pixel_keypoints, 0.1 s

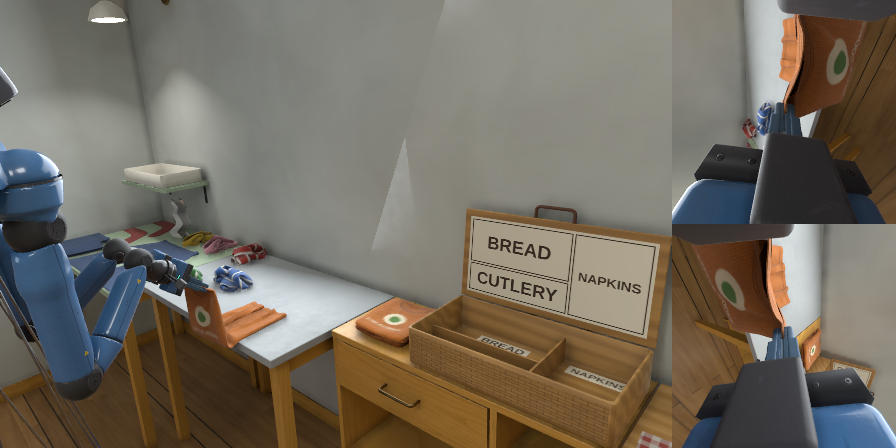R -405 191 1451, 56 39 73, 34 -91 23, 4. L -494 173 1541, 65 42 63, -42 89 -15, 3. Base. Camera 1547, -7 -96 -27

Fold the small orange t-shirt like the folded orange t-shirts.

R334574500365600500369585501 L313558500344585500349572501 B502500500
